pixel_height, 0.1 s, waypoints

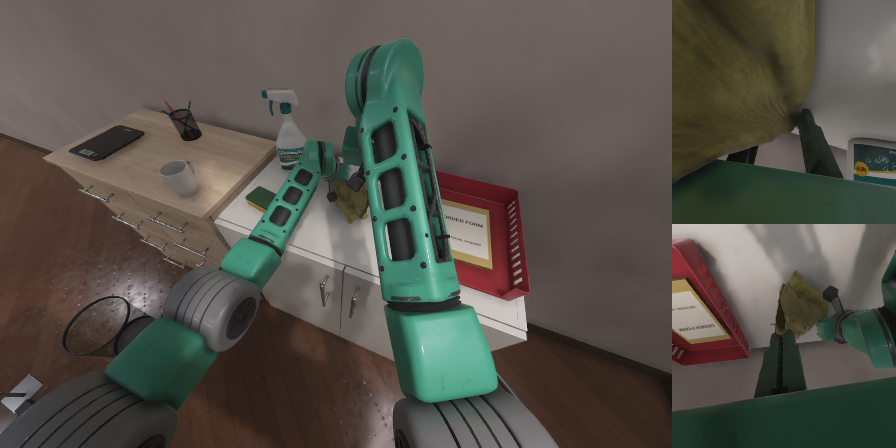R 79 338 392, 8 93 36, -98 0 22, 2. L 12 521 606, 23 78 59, -96 8 28, 39. Base. Head 23 52. Camera 660, 0 79 62, 100 0 0

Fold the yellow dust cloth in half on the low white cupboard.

R370179322500501499498 L338179135501501499473 B500500500
